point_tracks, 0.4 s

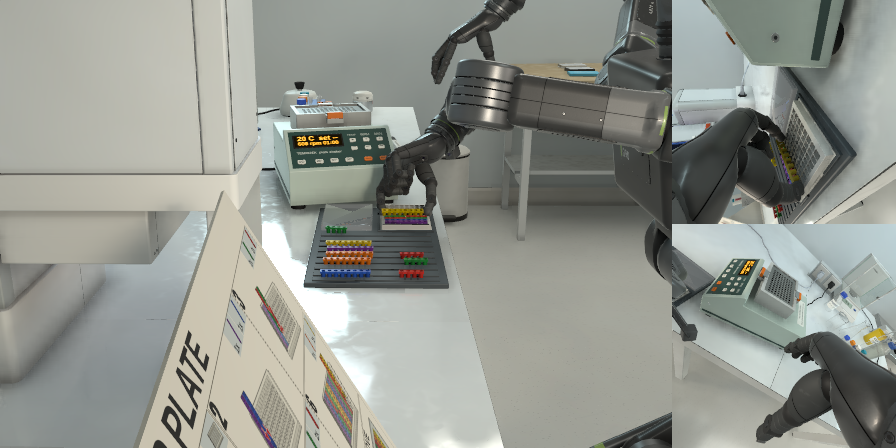R 268 -300 1618, 1 95 31, -100 0 5, 96, tips 15 -12 123, 21 106 124, 4 106 125, -13 107 122, -28 104 102. L 120 -27 1363, -6 90 -43, 100 2 -9, 40, tips 15 -9 124, 15 -85 125, 6 -44 70, -9 -40 62, -21 -40 57. Base. Camera 1280, -1 -95 -31
0: (468.1, 16.4, 1.581)
1: (494.4, 76.6, 1.615)
2: (437.4, 77.1, 1.621)
3: (0.015, -0.012, 0.123)
4: (0.021, 0.106, 0.124)
5: (0.004, 0.106, 0.125)
6: (-0.013, 0.107, 0.122)
7: (-0.028, 0.104, 0.102)
10: (405.8, 147.9, 1.415)
11: (421.8, 207.9, 1.360)
12: (387.0, 207.2, 1.365)
13: (0.015, -0.009, 0.124)
14: (0.015, -0.085, 0.125)
15: (0.006, -0.044, 0.070)
16: (-0.009, -0.040, 0.062)
17: (-0.021, -0.040, 0.057)
base: (0.000, 0.000, 0.000)

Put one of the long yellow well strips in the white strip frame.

0: (468.1, 16.3, 1.581)
1: (494.3, 76.5, 1.615)
2: (437.3, 76.9, 1.620)
10: (409.0, 148.7, 1.414)
11: (423.0, 209.0, 1.359)
12: (389.6, 207.7, 1.365)
13: (0.015, -0.011, 0.124)
14: (0.015, -0.082, 0.125)
15: (0.006, -0.044, 0.073)
16: (-0.010, -0.040, 0.064)
17: (-0.021, -0.040, 0.058)
